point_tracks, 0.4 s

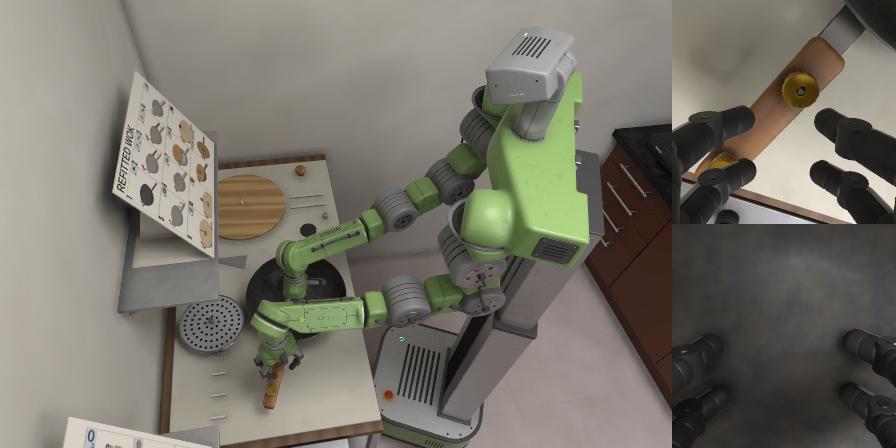R -123 243 1466, -3 63 78, -4 78 -63, 70, tips 18 -43 146, 18 43 147, -18 43 146, -18 -43 147. L -147 370 1238, -2 63 77, 87 -37 33, 35, tips 18 25 147, 18 -25 147, -18 -25 147, -18 25 146. Base. Camera 1327, 2 -63 -78
0: (294.1, 280.6, 1.373)
1: (296.7, 288.8, 1.495)
2: (294.1, 314.2, 1.438)
3: (0.018, -0.043, 0.146)
4: (0.018, 0.043, 0.147)
5: (-0.018, 0.043, 0.146)
6: (-0.018, -0.043, 0.147)
10: (275.6, 344.0, 1.145)
11: (288.3, 359.0, 1.247)
12: (269.5, 368.8, 1.229)
13: (0.018, 0.025, 0.147)
14: (0.018, -0.025, 0.147)
15: (-0.018, -0.025, 0.147)
16: (-0.018, 0.025, 0.146)
base: (0.000, 0.000, 0.000)

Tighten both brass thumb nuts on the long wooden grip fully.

0: (295.4, 283.0, 1.385)
1: (298.4, 290.8, 1.507)
2: (295.9, 316.3, 1.449)
5: (-0.018, 0.043, 0.147)
6: (-0.018, -0.036, 0.148)
10: (277.8, 339.2, 1.157)
11: (290.1, 353.3, 1.261)
12: (272.4, 364.7, 1.240)
13: (0.018, 0.025, 0.146)
14: (0.018, -0.026, 0.147)
16: (-0.018, 0.026, 0.147)
